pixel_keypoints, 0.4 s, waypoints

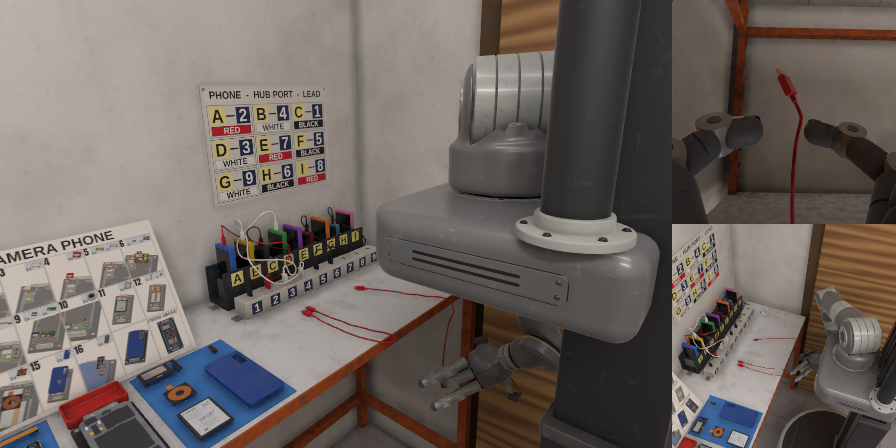R 312 401 1107, -53 47 71, -72 20 -67, 33, tips 0 -29 158, 30 123 159, 0 27 160, -30 125 157. Base. Camera 1267, -4 -96 -27

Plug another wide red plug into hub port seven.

R650708482623720483613730493t500502500i500502498m500495499r500499500
